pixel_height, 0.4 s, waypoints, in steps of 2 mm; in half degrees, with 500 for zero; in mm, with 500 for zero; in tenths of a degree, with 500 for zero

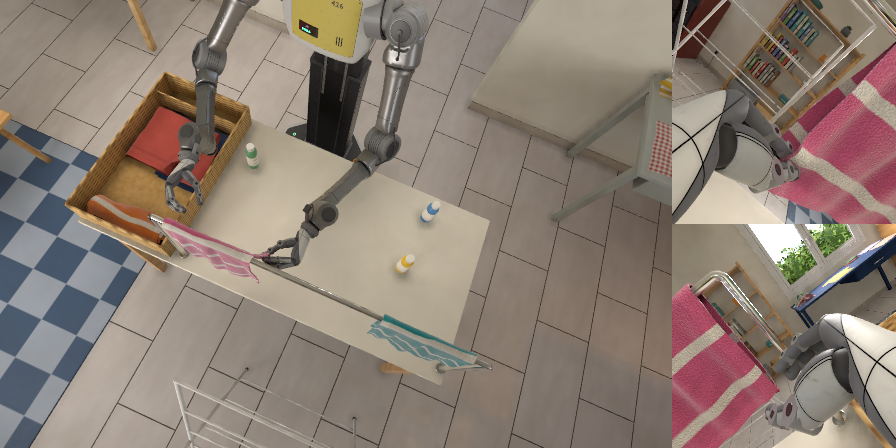R -337 1199 490, 49 26 -83, -84 -10 -53, 37, tips 14 24 134, 25 78 135, 7 78 135, -11 78 131. L -92 1230 333, -96 20 -20, -20 0 98, 0, tips 17 -41 135, 24 -55 136, 5 -56 137, -11 -51 131. Base. Camera 2218, 10 93 34, 99 -10 0

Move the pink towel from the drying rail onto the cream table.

R190204510500500500501t500500500m500499500r500500500 L271246501508502500500t505464483i496520491m500513493 B500500500
